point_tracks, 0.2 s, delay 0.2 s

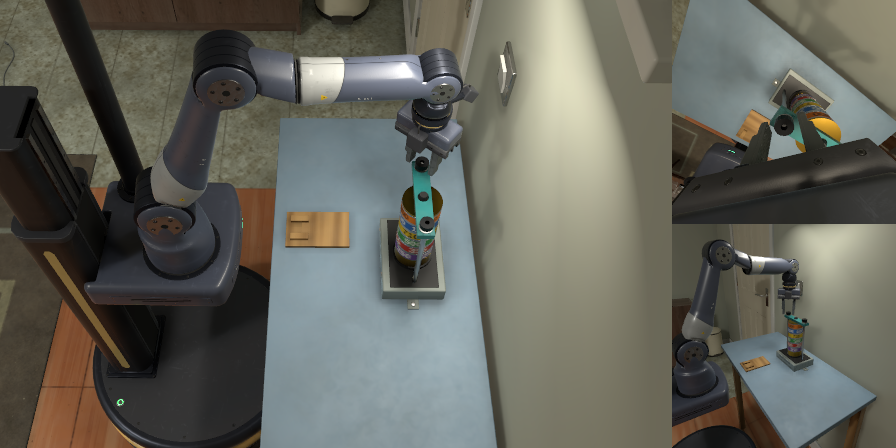R 162 -117 1285, -1 54 84, 78 54 -33, 40. Base. Camera 1284, 1 -54 -84
0: (429.2, 118.1, 1.184)
1: (408.2, 152.7, 1.295)
2: (434.2, 168.8, 1.275)
base: (0.000, 0.000, 0.000)

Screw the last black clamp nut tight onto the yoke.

0: (429.6, 104.5, 1.154)
1: (408.1, 141.0, 1.265)
2: (434.7, 157.4, 1.245)
